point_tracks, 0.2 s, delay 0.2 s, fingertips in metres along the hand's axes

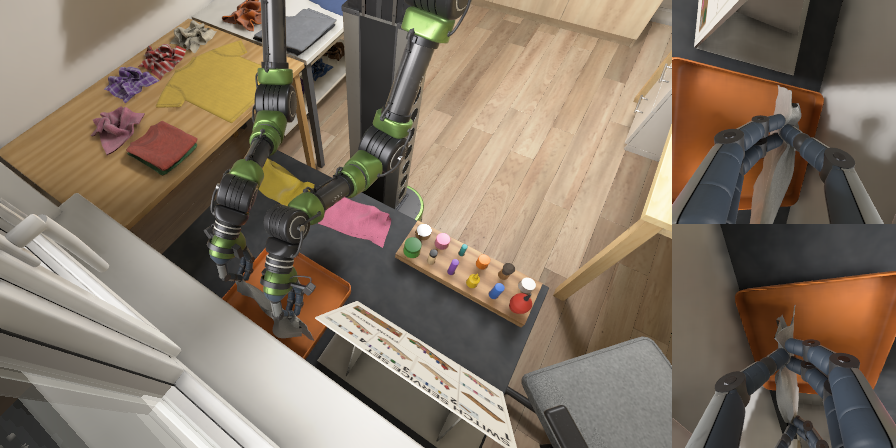R -246 133 934, 7 72 69, 59 -59 55, 0, tips 0 -3 145, 12 10 146, -12 8 148. L -109 210 878, 12 74 66, -46 63 -62, 0, tips 0 5 145, 12 -7 147, -12 -8 146. Base. Camera 1000, -7 -52 -85
0: (225.7, 243.0, 0.851)
1: (235.9, 277.5, 0.929)
2: (241.7, 272.3, 0.940)
3 thumb: (0.000, -0.003, 0.145)
4 index: (0.012, 0.010, 0.146)
5 middle: (-0.012, 0.008, 0.148)
10: (278.4, 278.1, 0.798)
11: (287.4, 313.5, 0.871)
12: (291.9, 307.0, 0.884)
13 thumb: (0.000, 0.005, 0.145)
14 index: (0.012, -0.007, 0.147)
15 middle: (-0.012, -0.008, 0.146)
base: (0.000, 0.000, 0.000)

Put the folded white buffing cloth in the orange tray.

0: (226.9, 244.0, 0.874)
1: (235.6, 277.2, 0.953)
2: (241.2, 272.1, 0.964)
3 thumb: (0.000, 0.009, 0.139)
4 index: (0.012, 0.002, 0.143)
5 middle: (-0.012, -0.005, 0.142)
10: (278.7, 278.8, 0.821)
11: (286.0, 312.2, 0.896)
12: (290.3, 305.8, 0.909)
13 thumb: (0.000, -0.007, 0.139)
14 index: (0.012, 0.005, 0.142)
15 middle: (-0.012, 0.003, 0.142)
